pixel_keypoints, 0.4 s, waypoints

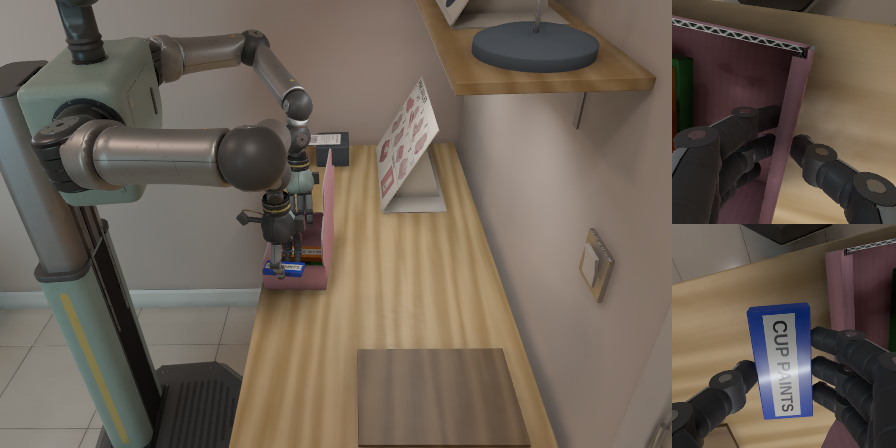R -118 93 1240, 5 84 55, 19 -55 82, 36, tips 0 -27 145, 23 26 147, 0 26 146, -23 26 146. L -94 -16 1520, 4 91 42, -3 -42 91, 5, tips 0 12 145, 23 -9 147, 0 -11 147, -23 -24 146. Base. Camera 903, -4 -82 -57

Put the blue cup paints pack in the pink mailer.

R458449608461517610463503597t500509498i500495499m500495499r500497499 L463429500466488498465492503t500494498i500504498m500507497r500500500 B500500500
